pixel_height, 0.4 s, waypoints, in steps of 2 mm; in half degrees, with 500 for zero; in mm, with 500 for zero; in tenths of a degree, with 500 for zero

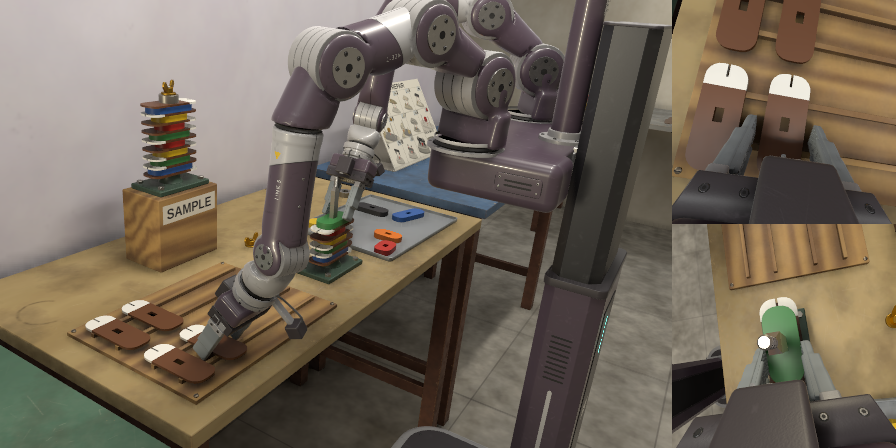R 35 439 1235, -26 87 -43, -85 1 53, 41. L -155 539 859, -45 85 29, 54 0 84, 65. Base. Camera 1347, 2 35 94, 100 -7 0

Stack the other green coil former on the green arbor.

R338211454500500500513 L218338404500500500465 B500500500
